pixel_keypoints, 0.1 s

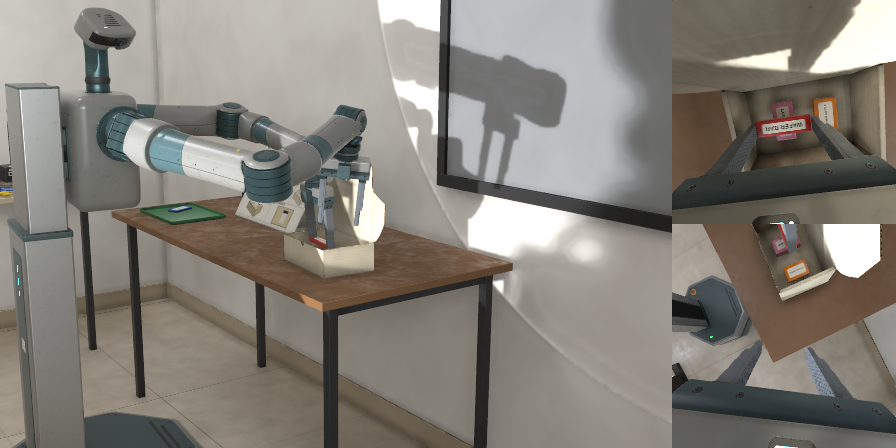R 7 -14 2215, -10 92 39, 99 10 1, 80. L -43 47 2549, 9 96 26, 49 19 -85, 99. Base. Camera 652, 0 -98 -21

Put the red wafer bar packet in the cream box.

R506426500 L481478502493543505476531500 B500500500
